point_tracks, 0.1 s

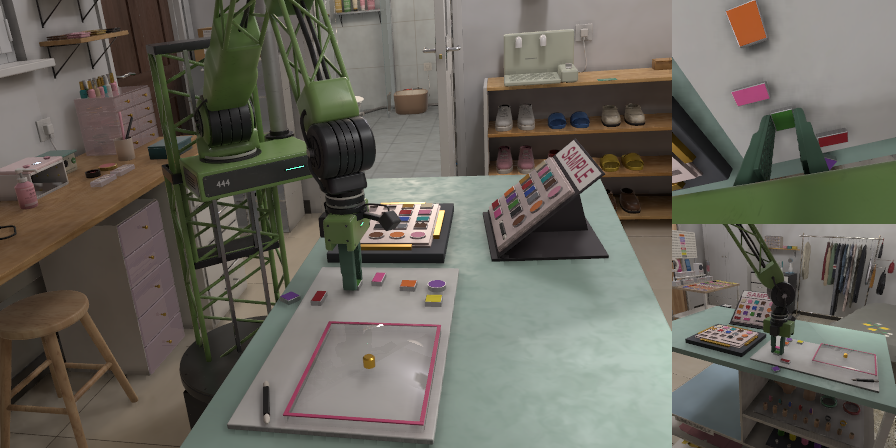R 29 105 1117, 9 93 35, -28 36 -89, 25. Base. Camera 495, -10 -93 -34
0: (346.2, 218.7, 1.075)
1: (355.6, 279.0, 1.137)
2: (348.8, 290.6, 1.097)
base: (0.000, 0.000, 0.000)

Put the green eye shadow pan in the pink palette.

0: (346.1, 217.6, 1.075)
1: (353.7, 281.1, 1.125)
2: (350.7, 286.2, 1.107)
